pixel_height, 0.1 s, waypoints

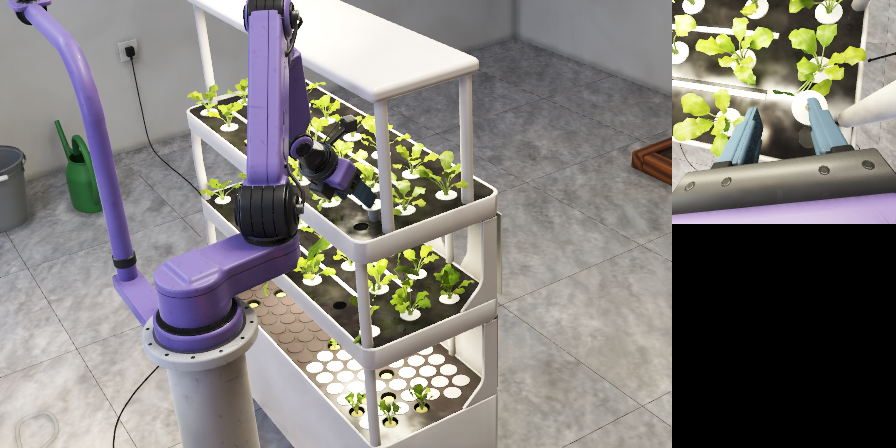R -32 849 1623, 43 76 48, 75 -1 -66, 52. Camera 898, -4 49 87, 100 8 0

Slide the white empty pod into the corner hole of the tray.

R356196045500498501499
